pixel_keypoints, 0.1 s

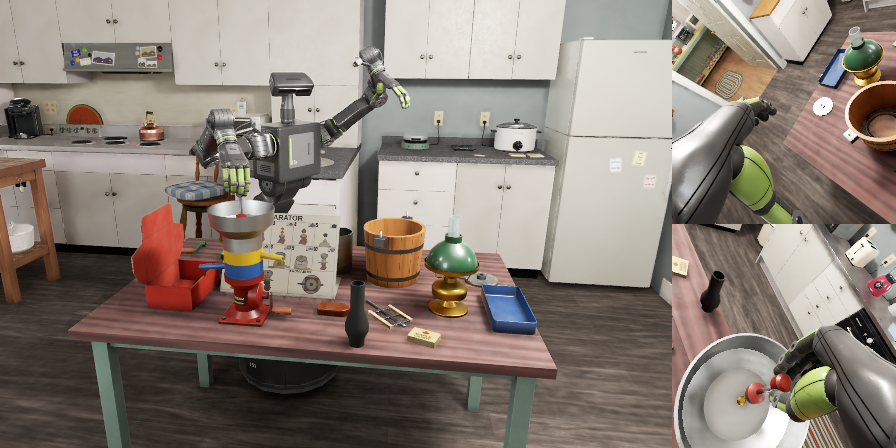R -278 -97 1445, -1 95 30, 48 27 -83, 16, tips 14 32 124, 21 62 125, 4 63 125, -13 57 122, -27 59 110. L 203 -460 1947, 0 95 30, -79 -18 58, 96, tips 15 29 113, 21 -122 114, 4 -122 115, -13 -123 111, -29 -119 91. Base. Camera 748, 1 -95 -30

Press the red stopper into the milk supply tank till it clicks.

R404400505405459501407462509t501515495i499491497m501495498r500500500l500500500 L551277500t500500500i500500500m500500500r500500501l500500501 B500500500
